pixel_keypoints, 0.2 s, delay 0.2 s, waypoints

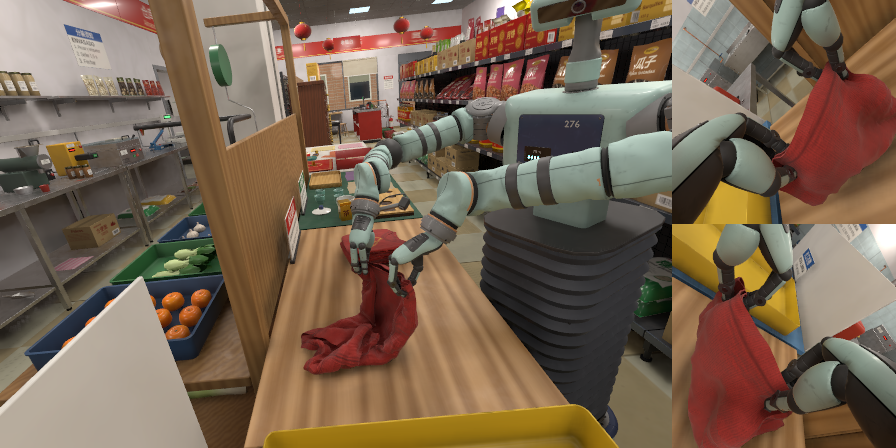R 58 96 688, 6 94 35, -44 34 -83, 0, tips 12 30 106, 19 42 106, 5 43 107. L 133 122 604, 6 94 34, 97 -14 20, 0, tips 11 -38 102, 20 -46 105, 3 -48 105. Base. Camera 1333, -10 -92 -37

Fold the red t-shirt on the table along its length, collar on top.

R523488497526563496523569496t503521493i497489495m499491495 L568509498t505482490i496516492m500507496 B464488500
